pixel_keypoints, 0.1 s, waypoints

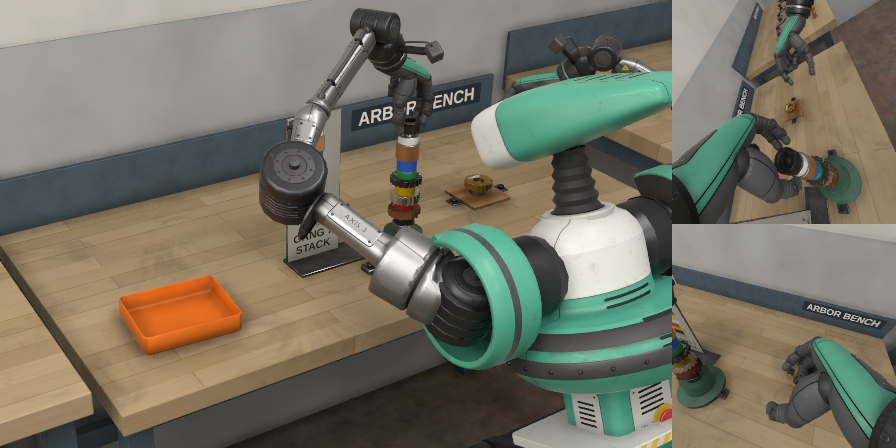R 327 -178 1920, -43 89 17, -55 -40 74, 32, tips 15 15 124, 15 79 125, 6 44 74, -10 40 66, -22 39 60. L 128 -178 1784, -3 88 48, -58 37 -73, 48, tips 15 -15 125, 24 -78 125, 6 -78 125, -10 -41 65, -22 -39 60. Base. Camera 957, 2 -88 -47

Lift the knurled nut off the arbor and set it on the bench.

R702270500681364501664351499t500500500i500500500m501500500r500500500l500500500 L576249501558350508586343493t500494500i500505500m500505500r500500501l500500500 B500500500
